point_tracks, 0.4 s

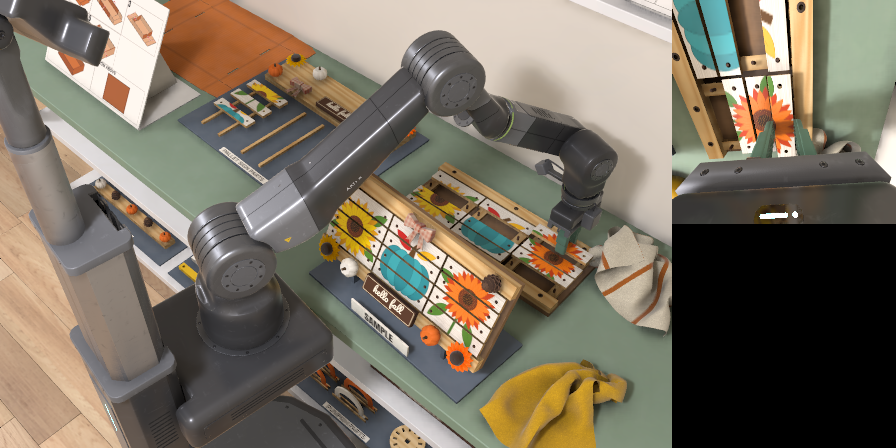R 456 37 1562, 3 69 73, 70 -53 48, 27. Base. Camera 1229, -2 -68 -73
0: (577.3, 198.6, 1.475)
1: (558.8, 248.1, 1.551)
2: (572.0, 235.2, 1.573)
base: (0.000, 0.000, 0.000)

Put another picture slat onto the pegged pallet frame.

0: (576.4, 201.2, 1.480)
1: (561.8, 246.7, 1.563)
2: (567.4, 241.2, 1.572)
